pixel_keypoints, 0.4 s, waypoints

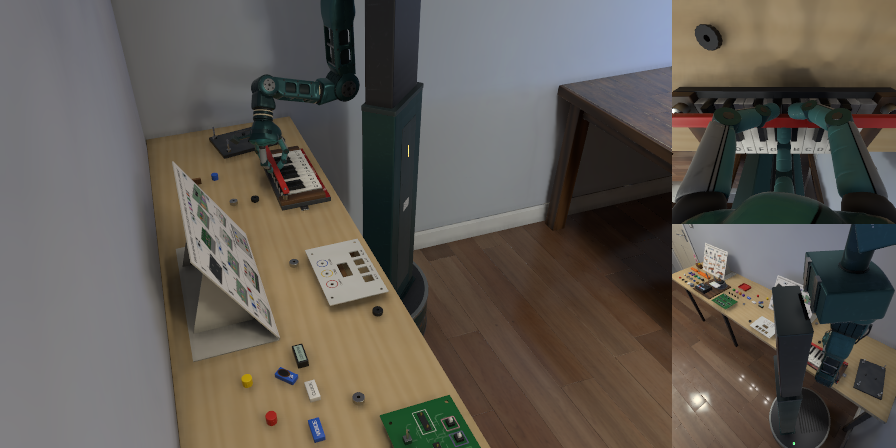R -200 -179 1813, 12 80 59, 21 -60 77, 18, tips 0 -15 150, 13 7 150, -20 11 153. Base. Camera 954, -3 -82 -58

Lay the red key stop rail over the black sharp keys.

R428364502435418505436412499t500504498i495497498m512493495 B500500500
